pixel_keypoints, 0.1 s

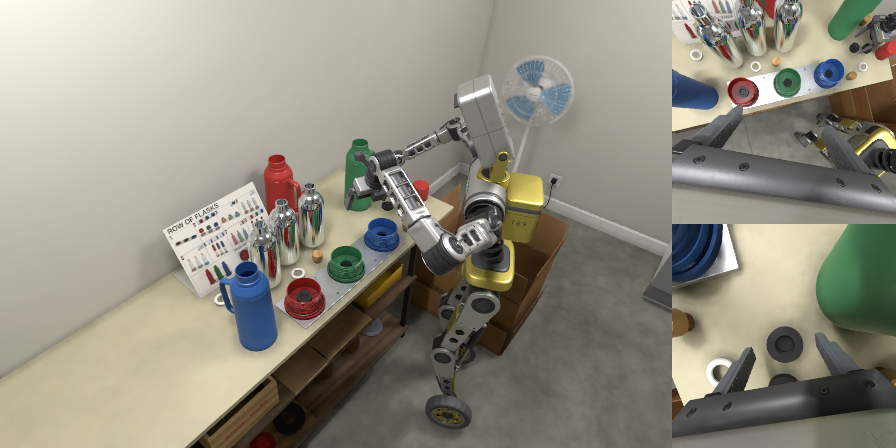R 246 -118 2120, -17 87 47, -75 -43 51, 84. L 92 -70 1370, -16 45 88, 92 -25 30, 110. Base. Camera 2106, 0 -77 -64

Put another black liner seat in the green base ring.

R556429503 L538434500 B500500500
